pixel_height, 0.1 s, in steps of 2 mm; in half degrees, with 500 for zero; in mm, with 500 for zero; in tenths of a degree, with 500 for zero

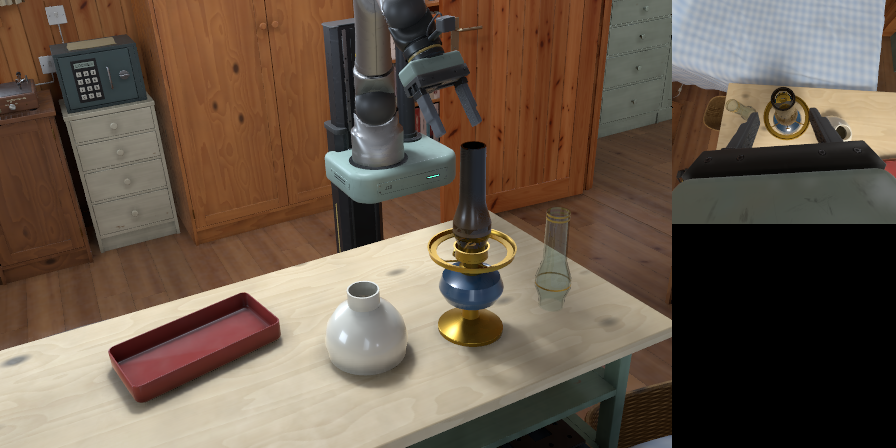R 180 363 1083, 33 80 -50, -84 0 -55, 72. Base. Camera 1567, -3 45 89, 100 8 0

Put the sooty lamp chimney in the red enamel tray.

R459130596500500500497 B500500500
